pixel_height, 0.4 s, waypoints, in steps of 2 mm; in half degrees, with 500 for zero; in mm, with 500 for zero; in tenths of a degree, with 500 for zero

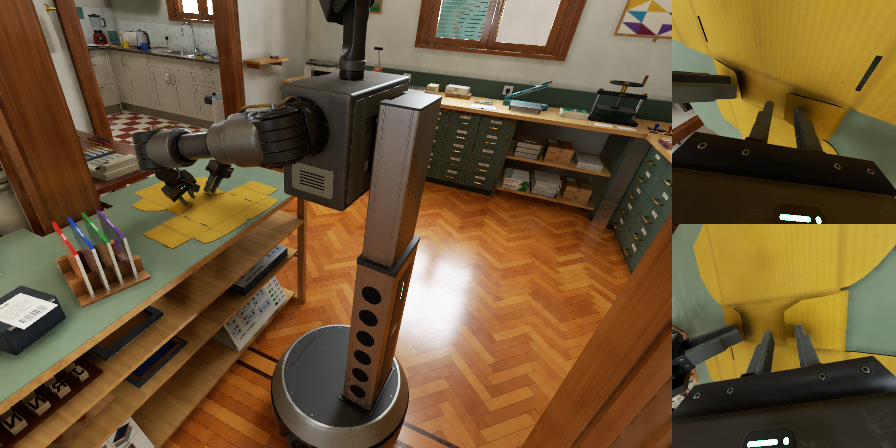R -482 643 1287, -46 84 -28, 32 45 83, 30. L -537 643 1195, 1 85 53, -56 45 -70, 30. Base. Camera 1479, 3 52 85, 100 -5 0

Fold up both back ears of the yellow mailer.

R212184427501502494500 L186195427495498498500
